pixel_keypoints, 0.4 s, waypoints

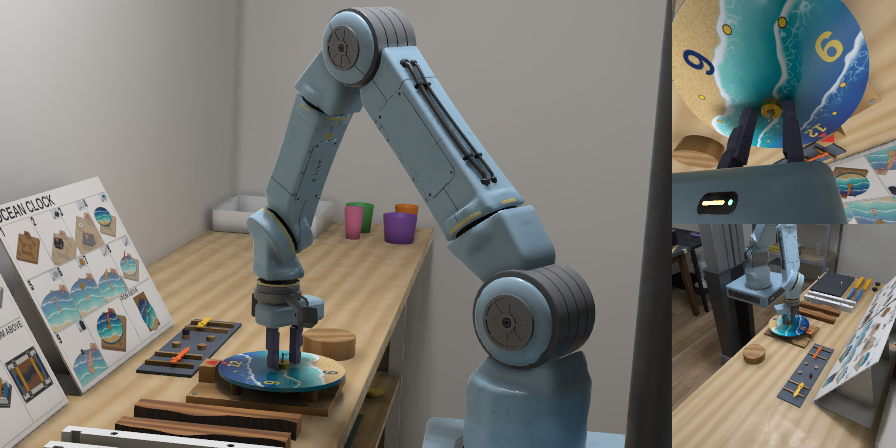R -89 201 1657, -4 99 16, -73 8 -68, 32. Base. Camera 534, 5 -99 -17

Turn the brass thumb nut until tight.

R450584497446694502448709492 B500500500
